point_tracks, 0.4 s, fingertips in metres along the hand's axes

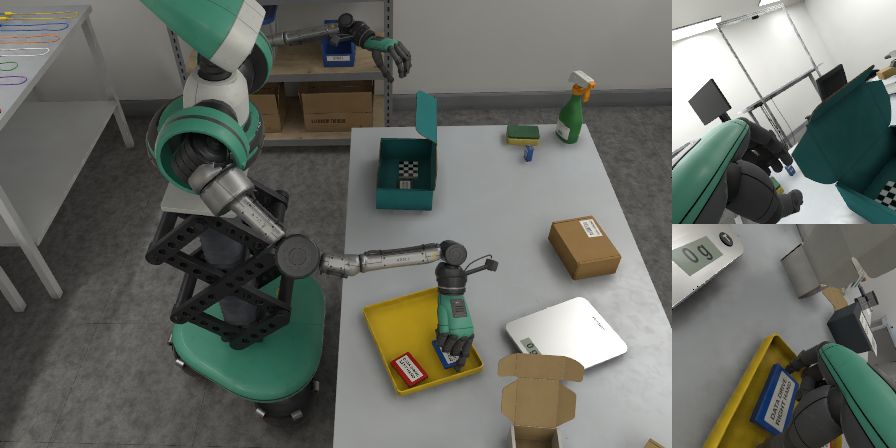R 252 276 1346, -20 75 63, 28 66 -70, 59, tips 15 -4 125, 15 97 126, 6 43 75, -10 40 66, -22 39 60. L 178 -440 1789, 44 88 21, -64 14 75, 28, tips 15 -25 125, 21 -68 125, 4 -68 126, -13 -69 121, -27 -71 109. Base. Camera 1917, -6 -72 -70
0: (466.2, 311.2, 1.271)
1: (440.9, 332.9, 1.374)
2: (455.5, 361.4, 1.318)
3 thumb: (0.015, -0.004, 0.125)
4 index: (0.015, 0.097, 0.126)
5 middle: (0.006, 0.043, 0.075)
6 ring: (-0.010, 0.040, 0.066)
7 little: (-0.022, 0.039, 0.060)
10: (378.1, 36.4, 1.764)
11: (389.4, 77.1, 1.807)
12: (401.1, 71.8, 1.770)
13 thumb: (0.015, -0.025, 0.125)
14 index: (0.021, -0.068, 0.125)
15 middle: (0.004, -0.068, 0.126)
16 ring: (-0.013, -0.069, 0.121)
17 little: (-0.027, -0.071, 0.109)
base: (0.000, 0.000, 0.000)

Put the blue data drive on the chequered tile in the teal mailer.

0: (466.2, 311.2, 1.271)
1: (443.3, 337.5, 1.364)
2: (453.0, 356.5, 1.327)
3 thumb: (0.015, 0.006, 0.125)
4 index: (0.015, 0.086, 0.126)
5 middle: (0.006, 0.043, 0.074)
6 ring: (-0.010, 0.040, 0.065)
7 little: (-0.021, 0.039, 0.059)
10: (378.2, 36.4, 1.764)
11: (389.4, 77.2, 1.807)
12: (401.1, 71.8, 1.770)
16 ring: (-0.013, -0.069, 0.122)
17 little: (-0.027, -0.071, 0.110)
